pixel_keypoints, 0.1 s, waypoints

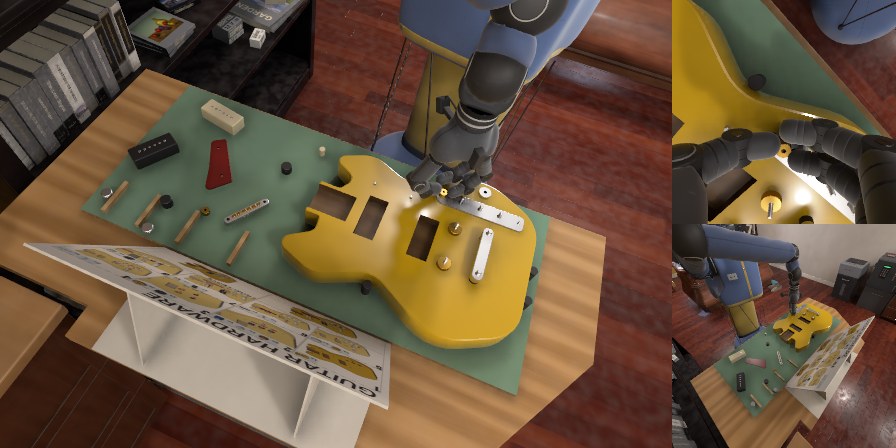R 191 -62 822, -8 53 85, 94 -23 23, 2, tips 0 -15 159, 15 5 157, -15 14 161. Base. Camera 716, 8 -52 -85

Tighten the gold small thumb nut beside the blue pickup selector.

R623383500597454497609444502t500497500i500502500m500502500 B500500500
